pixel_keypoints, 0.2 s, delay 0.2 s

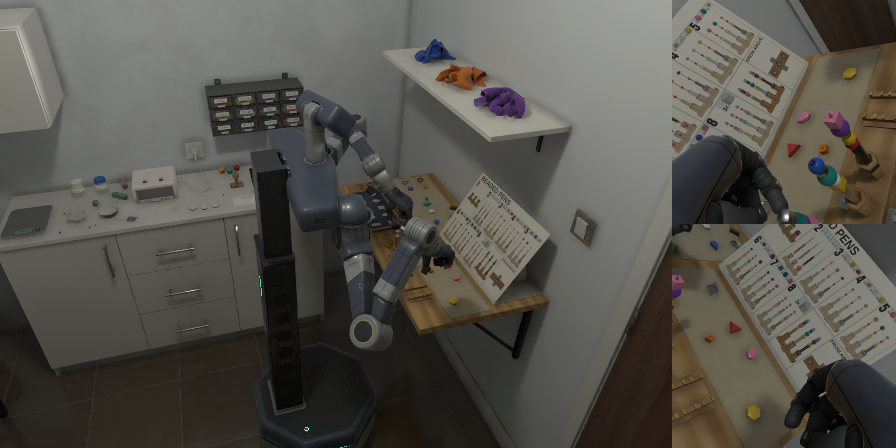R 294 139 1550, 0 82 57, 70 -41 59, 13, tips 17 27 106, 18 66 108, 6 43 74, -10 40 66, -21 39 59. L 230 0 1840, 0 82 57, -91 -23 33, 1, tips 18 -34 106, 19 -57 108, 7 -44 72, -10 -40 65, -21 -41 59. Base. Camera 2062, 0 -82 -57

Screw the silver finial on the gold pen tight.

R599519500i500500500m500500500r500500500l500500500 L564457500560499499564500501t496494498i503506498m500500499l500500500
